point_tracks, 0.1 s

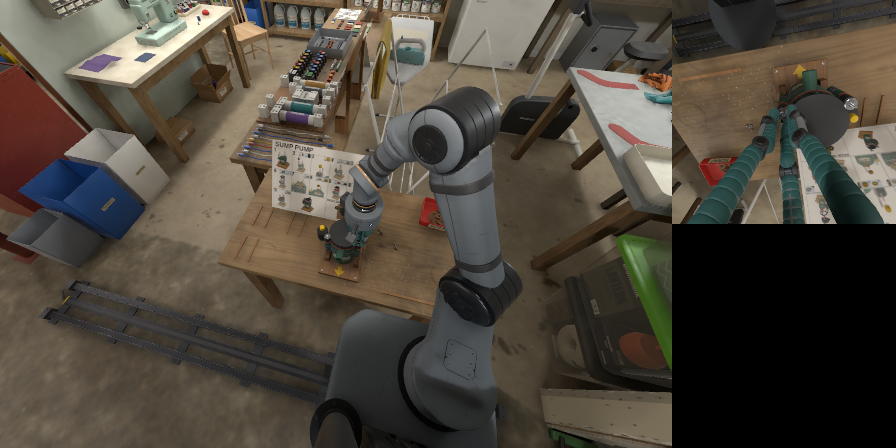R 74 55 798, 0 55 84, -95 27 -18, 15. Base. Head 15 57. Camera 914, 0 -54 -84
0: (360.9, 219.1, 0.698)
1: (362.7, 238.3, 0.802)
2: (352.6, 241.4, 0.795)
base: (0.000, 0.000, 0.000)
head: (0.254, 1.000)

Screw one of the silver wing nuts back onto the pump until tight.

0: (361.0, 218.7, 0.696)
1: (361.2, 239.8, 0.796)
2: (354.8, 238.8, 0.798)
